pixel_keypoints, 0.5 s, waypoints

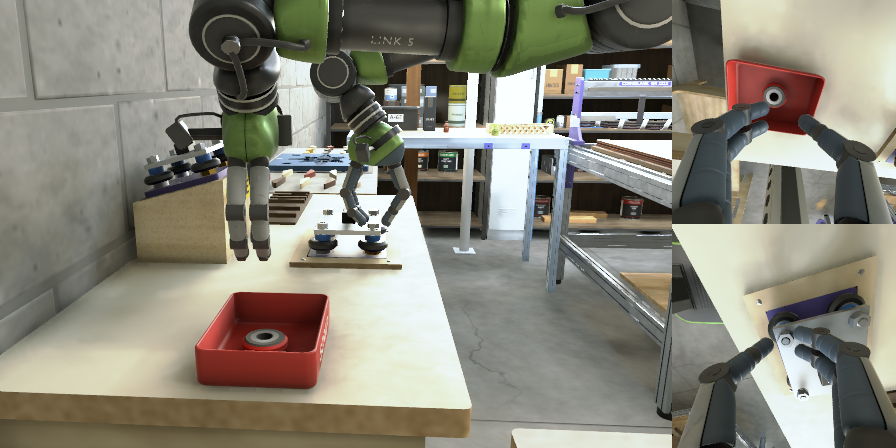R 64 -13 959, 0 97 24, -97 -6 24, 22, tips 0 -20 146, 12 19 146, -12 19 147. L -87 16 626, 0 97 24, -1 -24 97, 32, tips 0 25 145, 12 -25 146, -12 -25 147. Base. Camera 291, 0 -97 -24

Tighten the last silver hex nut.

R539378502543483522531488481t500500500i500499500m500500500 L415354500422511500416531500t500500500i500500500m500500500
